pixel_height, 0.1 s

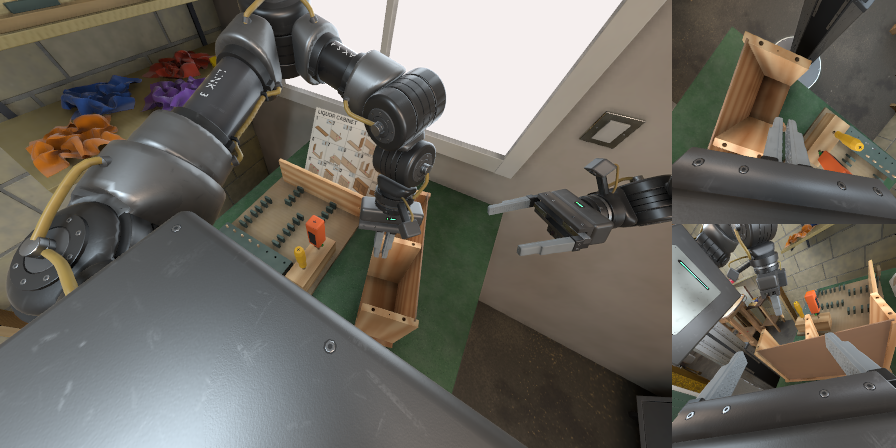R 339 366 244, -94 34 -2, 8 27 96, 110. L 97 434 228, -4 96 -28, -99 0 14, 6. Base. Head 34 55. Camera 761, 0 82 57, 100 0 0

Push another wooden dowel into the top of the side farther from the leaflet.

R508226396 L379276321498509500494 B500500500
